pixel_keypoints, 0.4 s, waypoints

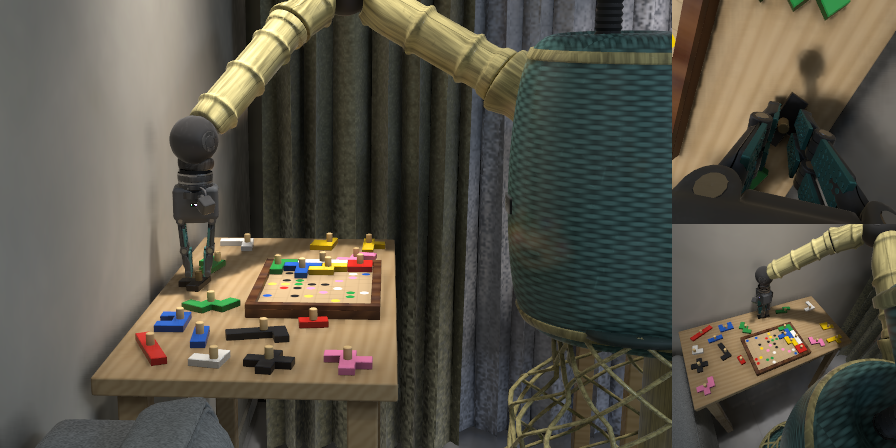R -254 74 1751, 0 98 22, -99 2 -10, 20. Camera 502, 0 -98 -22

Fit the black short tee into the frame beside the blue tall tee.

R360469501368564501356565502
